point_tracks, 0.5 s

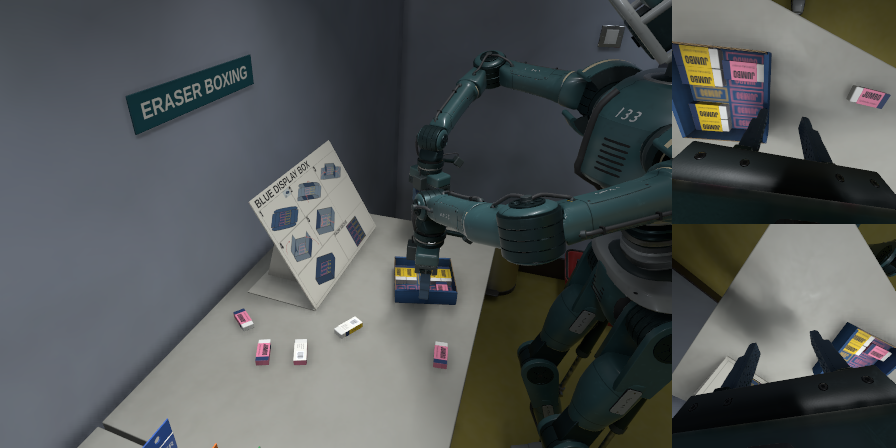R 251 -37 1287, 3 87 50, 54 40 -74, 71. L 202 142 1056, 2 87 50, -23 49 -84, 44. Base. Camera 728, -3 -87 -50
0: (428.9, 169.5, 1.227)
1: (414.9, 203.5, 1.320)
2: (437.4, 216.0, 1.254)
10: (427.9, 240.8, 0.996)
11: (422.9, 294.2, 1.029)
12: (424.9, 277.4, 1.083)
base: (0.000, 0.000, 0.000)

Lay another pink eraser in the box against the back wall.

0: (428.9, 169.5, 1.228)
1: (414.9, 203.5, 1.320)
2: (437.4, 216.0, 1.254)
10: (438.9, 265.0, 0.926)
11: (445.9, 319.4, 0.963)
12: (422.7, 304.3, 1.007)
